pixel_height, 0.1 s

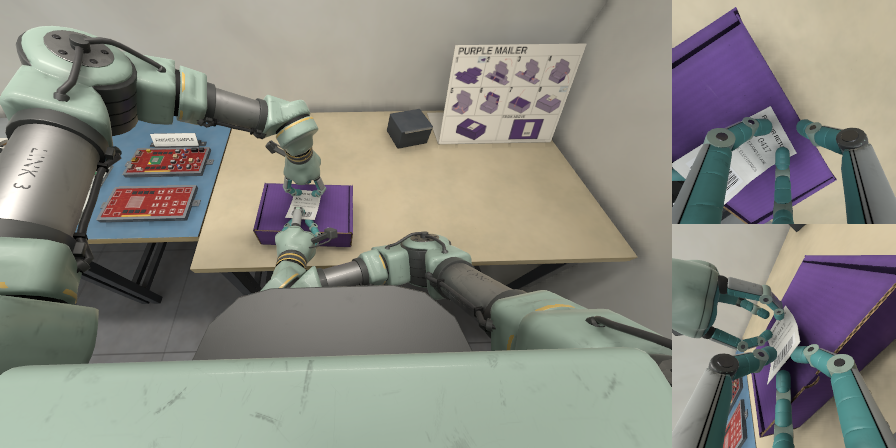R -86 529 350, 1 39 92, -2 92 -39, 23, tips 0 -18 146, 15 9 146, -21 11 147. L -79 535 458, 1 98 19, 4 -19 98, 33, tips 0 25 147, 22 -11 147, -20 -14 147. Base. Head -2 57. Camera 631, 0 84 54, 100 0 0

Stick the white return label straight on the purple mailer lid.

R301228107500500500497t500500500i500500500m504498499 L306189089500500500507t500500499i501495501m493499502 B500500500
